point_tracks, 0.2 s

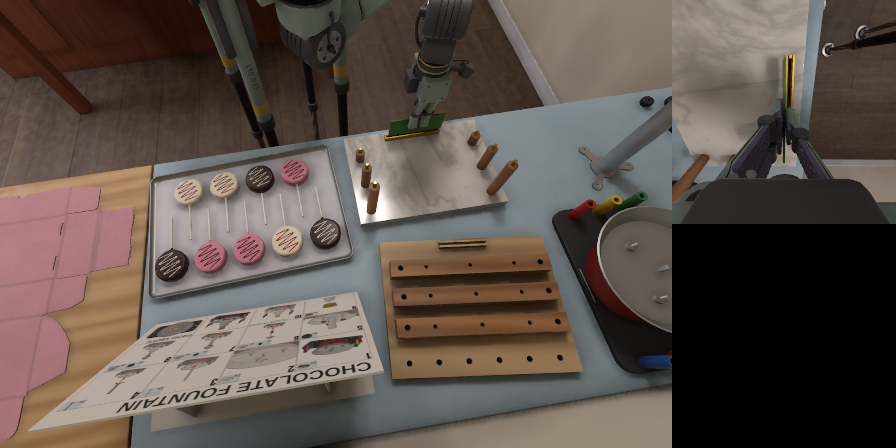R 190 -243 756, 4 40 92, -16 -90 40, 2. Base. Camera 694, -4 -40 -92
0: (428.7, 76.3, 0.646)
1: (418.2, 121.9, 0.752)
2: (415.7, 114.5, 0.760)
base: (0.000, 0.000, 0.000)

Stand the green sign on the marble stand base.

0: (426.5, 77.0, 0.659)
1: (416.3, 121.5, 0.765)
2: (414.1, 114.9, 0.773)
